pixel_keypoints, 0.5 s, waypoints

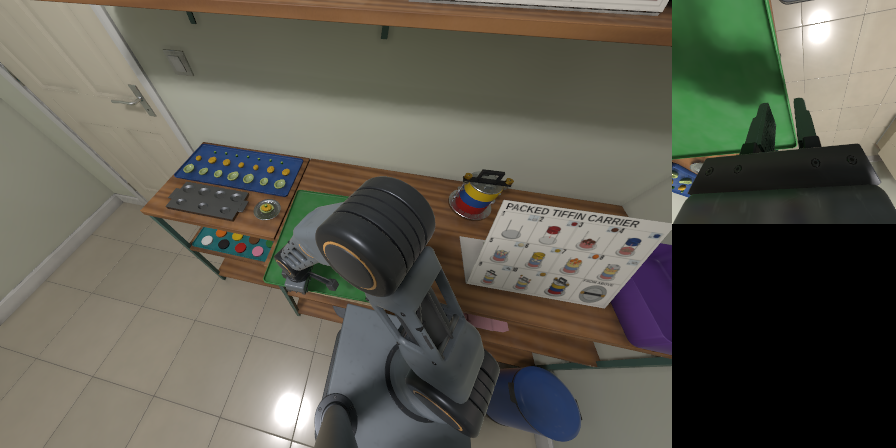R -102 183 696, 0 56 83, -19 81 -55, 26. Base. Head 14 55. Camera 744, 0 -57 -82

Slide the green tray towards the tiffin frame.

R462574568469585557465605559 B500500500
